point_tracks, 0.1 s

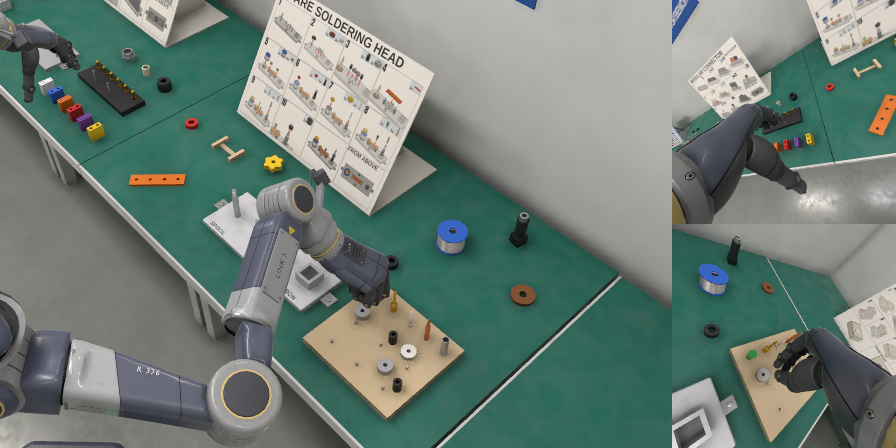R 45 115 1259, 1 67 74, 98 14 -14, 0, tips 15 40 124, 24 54 126, 6 53 125, -10 40 66, -22 39 59. L -542 -275 1464, 1 67 74, -52 64 -57, 96, tips 15 12 123, 21 -106 124, 4 -106 125, -13 -107 122, -28 -104 102. Base. Camera 1097, 0 -67 -74
0: (363.8, 245.8, 1.169)
1: (356.6, 292.1, 1.260)
2: (368.6, 294.0, 1.257)
3: (0.015, 0.040, 0.124)
4: (0.024, 0.054, 0.126)
5: (0.006, 0.053, 0.125)
6: (-0.010, 0.040, 0.066)
7: (-0.022, 0.039, 0.059)
10: (31.5, 24.5, 1.374)
11: (27.9, 95.2, 1.431)
12: (72.2, 62.8, 1.497)
13: (0.015, 0.012, 0.123)
14: (0.021, -0.106, 0.124)
15: (0.004, -0.106, 0.125)
16: (-0.013, -0.107, 0.122)
17: (-0.028, -0.104, 0.102)
base: (0.000, 0.000, 0.000)

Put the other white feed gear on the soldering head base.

0: (374.0, 251.0, 1.156)
1: (357.0, 296.3, 1.248)
2: (387.2, 300.8, 1.242)
3: (0.015, 0.023, 0.124)
4: (0.024, 0.069, 0.126)
5: (0.006, 0.071, 0.125)
7: (-0.021, 0.039, 0.059)
10: (31.5, 24.5, 1.375)
11: (27.9, 95.2, 1.431)
12: (72.2, 62.8, 1.497)
